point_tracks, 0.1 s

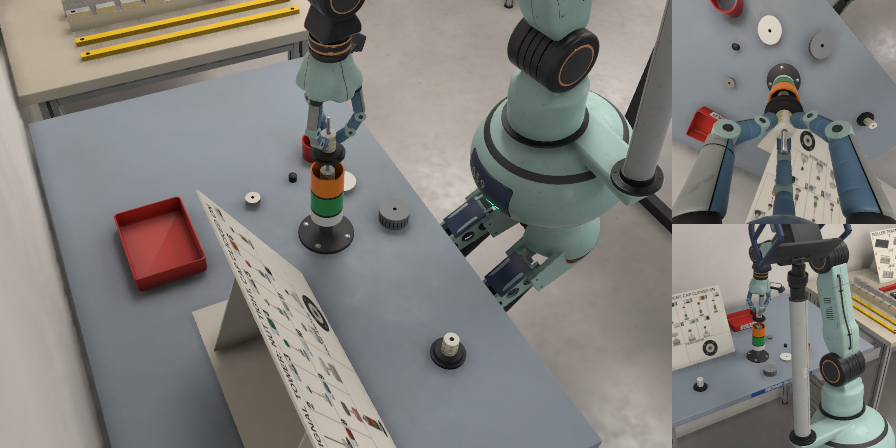R -12 -139 1073, -2 67 74, 53 63 -56, 18, tips 0 -17 146, 14 9 146, -15 9 146. Base. Camera 1712, 2 -67 -74
0: (328.5, 67.9, 0.984)
1: (320.9, 126.2, 1.083)
2: (333.9, 140.0, 1.062)
3: (0.000, -0.017, 0.146)
4: (0.014, 0.009, 0.146)
5: (-0.015, 0.009, 0.146)
base: (0.000, 0.000, 0.000)

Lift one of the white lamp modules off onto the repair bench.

0: (329.0, 34.7, 0.944)
1: (323.8, 101.0, 1.039)
2: (332.2, 109.4, 1.026)
3: (0.000, -0.008, 0.143)
4: (0.004, 0.003, 0.141)
5: (-0.006, 0.004, 0.141)
